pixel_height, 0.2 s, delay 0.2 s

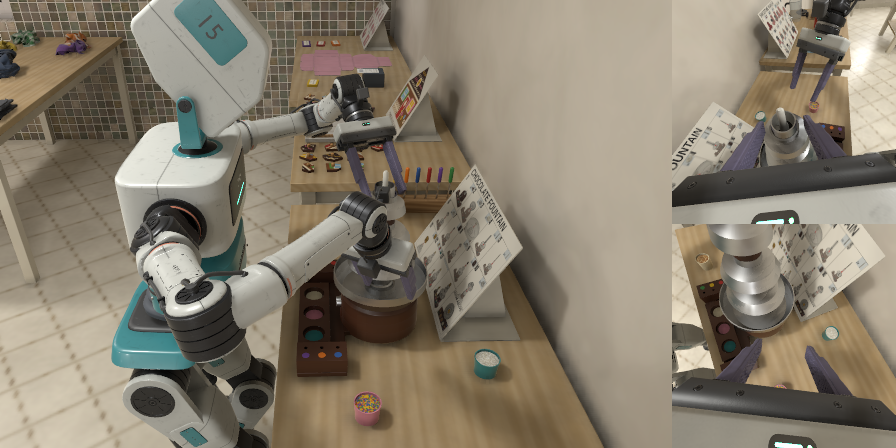R 107 659 868, 24 86 44, 87 0 -49, 80. L 105 551 1059, 29 65 -70, -93 1 -37, 72. Base. Camera 910, 0 51 86, 100 0 0

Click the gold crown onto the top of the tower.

R388284251 L379177379500499500500 B500500500
